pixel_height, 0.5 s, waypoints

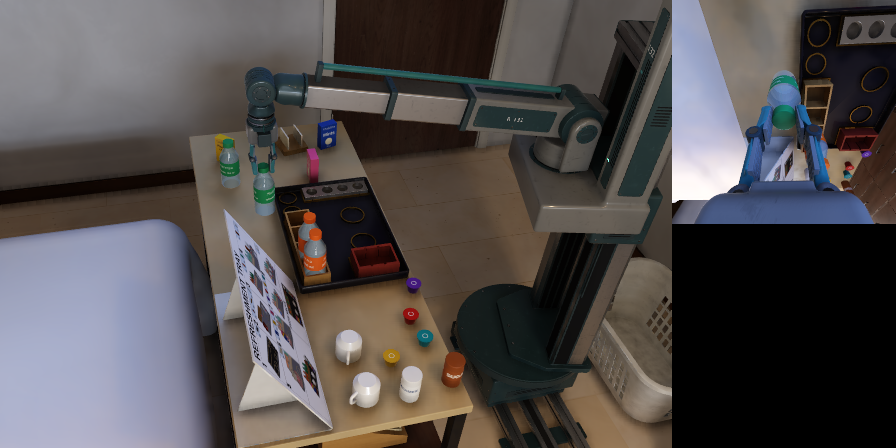R -146 1026 1394, 0 100 0, 97 0 24, 29. Base. Camera 1225, 2 66 75, 100 -4 0

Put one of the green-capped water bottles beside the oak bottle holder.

R297166251499500500493 B500501500
